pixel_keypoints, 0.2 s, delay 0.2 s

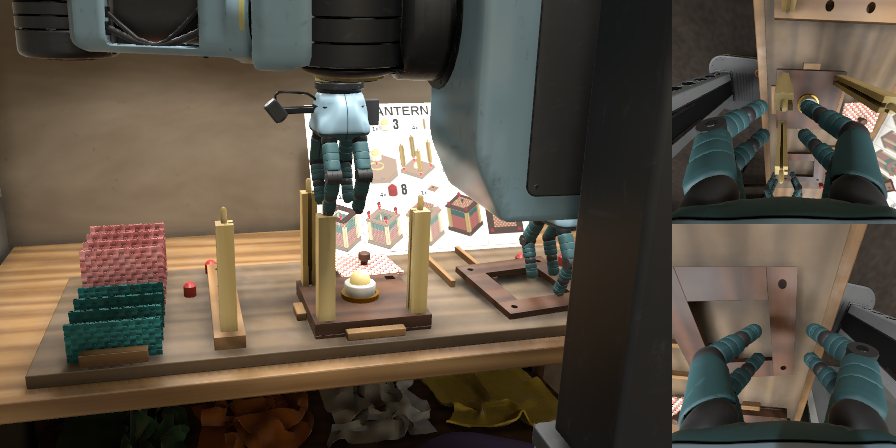R 316 75 969, -1 95 30, 33 29 -90, 46, tips 19 -31 131, 19 31 131, -19 31 131, -19 -31 131. L 4 -33 855, 0 96 29, -24 -28 93, 33, tips 18 25 131, 19 -25 131, -19 -25 131, -19 25 131. Base. Camera 414, 0 -96 -28

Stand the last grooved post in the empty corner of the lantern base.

R727456500t500499500i500500500m500500500r500500500 L460280477457420481466436475t500501500i500500500m500500500r500500500
